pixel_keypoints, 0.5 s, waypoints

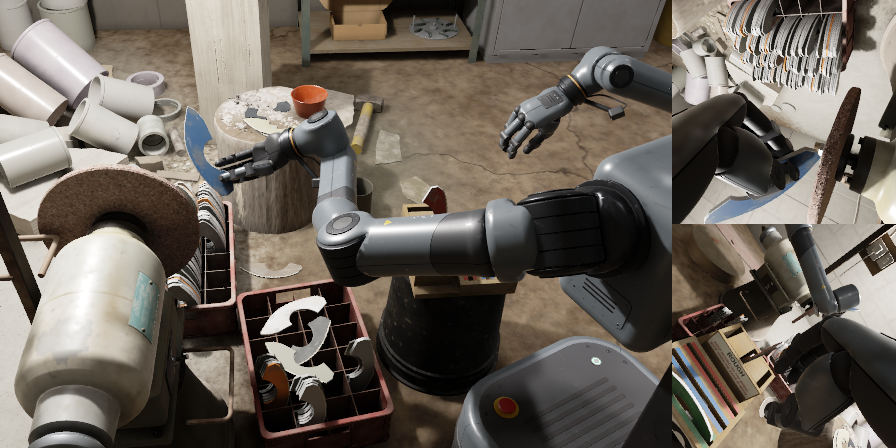R 381 -155 1325, -28 65 71, -88 12 -46, 31, tips 16 23 123, 26 71 124, 6 70 124, -13 40 66. L -219 -93 1267, -91 32 -27, 28 -3 -96, 0, tips 18 -37 123, 24 -52 124, 6 -53 124, -13 -48 121. Base. Camera 1302, 2 -76 -65

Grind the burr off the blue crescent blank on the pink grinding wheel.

R712310469667363469658371451t500500500i500500500m500500500r500500500 L454335454416407477416407477t506467484i498520490m500512493r500500500 B500500500
